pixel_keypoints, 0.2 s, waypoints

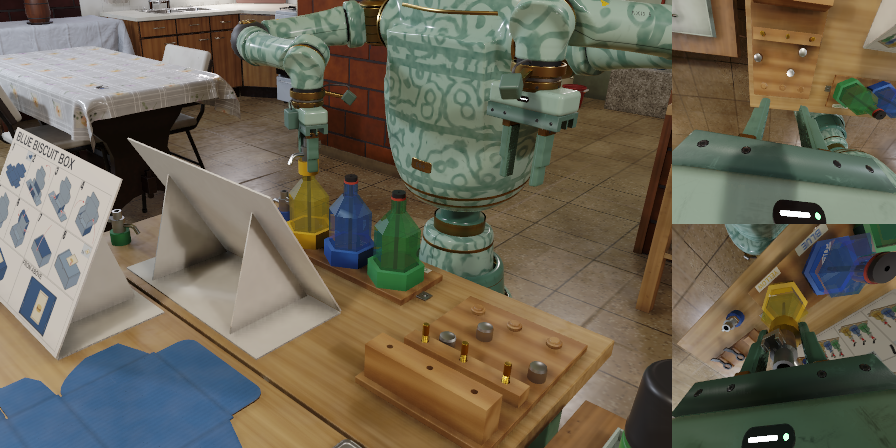R -57 -127 1239, 0 91 42, 35 39 -85, 41. L 262 -73 844, -2 91 41, -63 -33 70, 39. Base. Camera 590, 1 -91 -42

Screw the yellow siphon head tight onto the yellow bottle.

R471320500465397508479416491 L697294500666413500701430500 B500500500
